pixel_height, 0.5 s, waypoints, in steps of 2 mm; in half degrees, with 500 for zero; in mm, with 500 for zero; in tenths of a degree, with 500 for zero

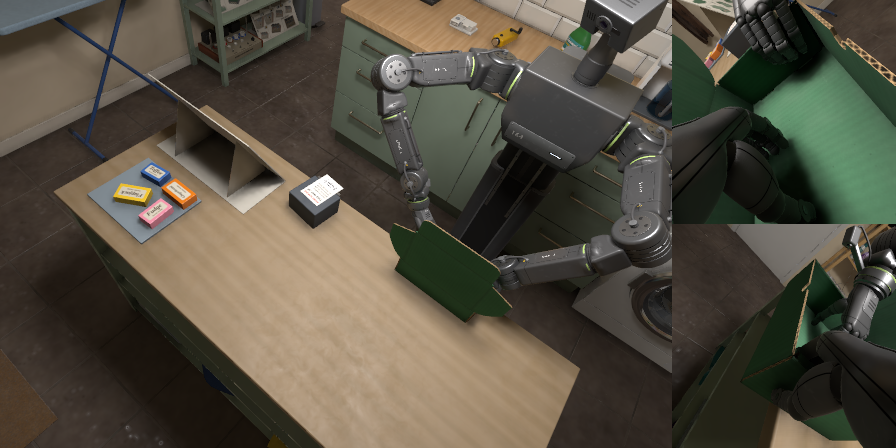R 384 1046 727, -9 99 -8, 66 0 -75, 5, tips 13 38 102, 18 54 104, 3 57 104, -11 59 102, -23 63 92. L 462 1064 574, -3 100 -4, 90 1 -45, 58, tips 12 -2 104, 17 -72 105, 3 -74 105, -11 -75 102, -24 -77 91. Base. Camera 1918, 9 81 58, 99 -12 0

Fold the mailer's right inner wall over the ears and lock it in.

R418239431499490483495t503517492i499492498m500499500r500496499l500500500 L449286423500500499499t501498500i501498501m500499500r500500500l500500500 B500500500
